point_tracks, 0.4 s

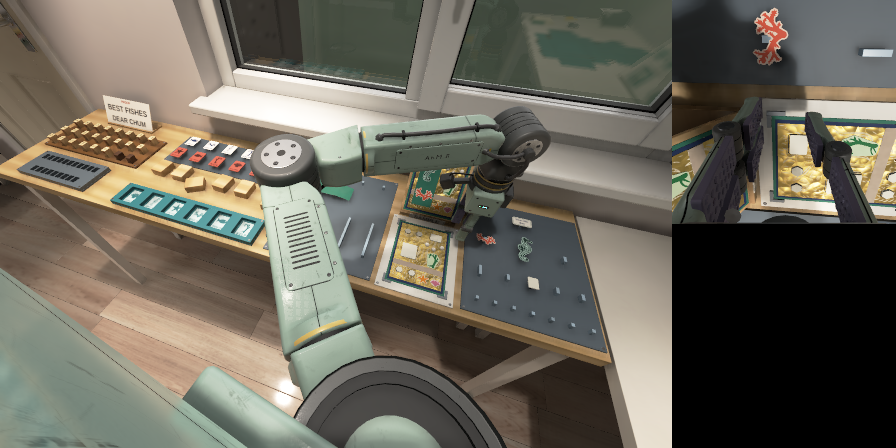R 290 5 637, 3 58 82, -33 78 -54, 36. Base. Camera 548, 0 -64 -77
0: (483.3, 189.8, 0.539)
1: (462.9, 215.8, 0.652)
2: (460.9, 235.0, 0.622)
base: (0.000, 0.000, 0.000)

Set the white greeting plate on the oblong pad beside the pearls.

0: (530.0, 186.7, 0.542)
1: (501.6, 213.9, 0.654)
2: (501.7, 232.8, 0.623)
